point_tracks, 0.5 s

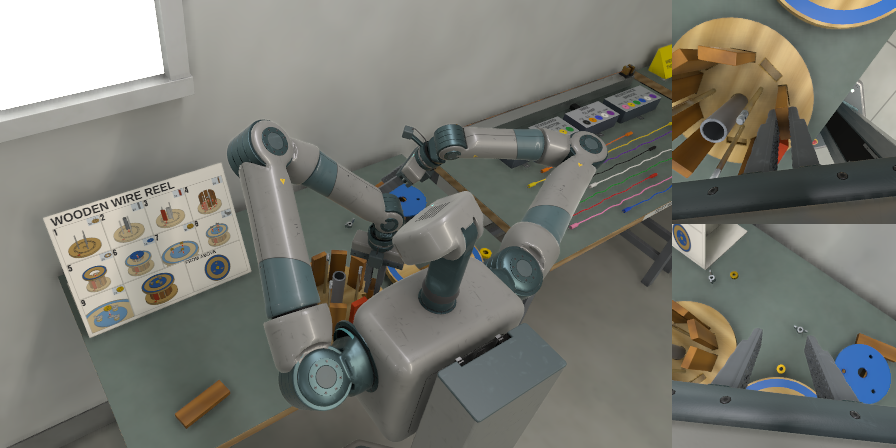R 126 -100 1581, -58 37 73, 46 -59 66, 58. L 92 163 1471, -8 72 69, 95 27 -18, 14. Base. Camera 2115, 8 -72 -69
0: (410.6, 166.7, 1.494)
1: (375.2, 194.2, 1.555)
2: (386.7, 178.5, 1.607)
10: (377.5, 254.7, 1.389)
11: (377.6, 289.0, 1.468)
12: (365.0, 285.1, 1.474)
base: (0.000, 0.000, 0.000)

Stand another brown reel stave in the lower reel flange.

0: (410.3, 166.9, 1.494)
1: (374.9, 194.3, 1.555)
2: (386.5, 178.6, 1.607)
10: (377.2, 256.6, 1.393)
11: (374.8, 289.9, 1.474)
12: (367.3, 287.6, 1.477)
